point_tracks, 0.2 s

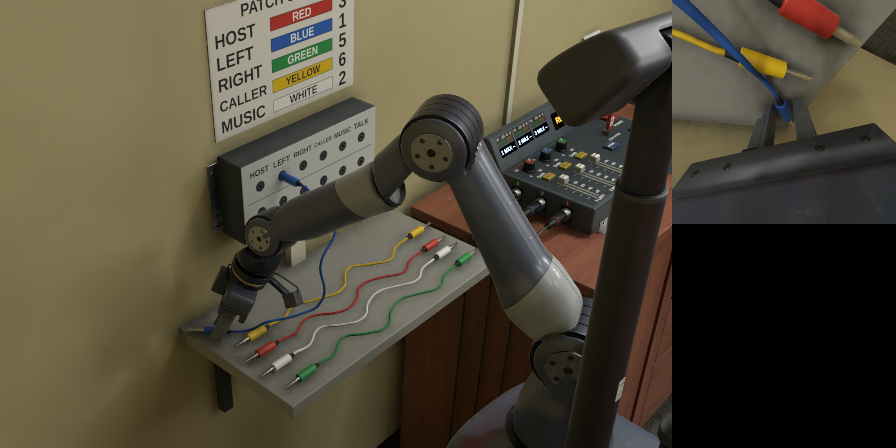R -198 177 1479, -44 74 52, -8 54 -84, 25. Camera 953, 0 -85 -53
0: (246.3, 277.1, 1.417)
1: (221.6, 318.4, 1.497)
2: (216.5, 335.1, 1.460)

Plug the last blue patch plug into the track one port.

0: (246.2, 277.2, 1.417)
1: (220.1, 323.0, 1.487)
2: (217.8, 330.5, 1.470)
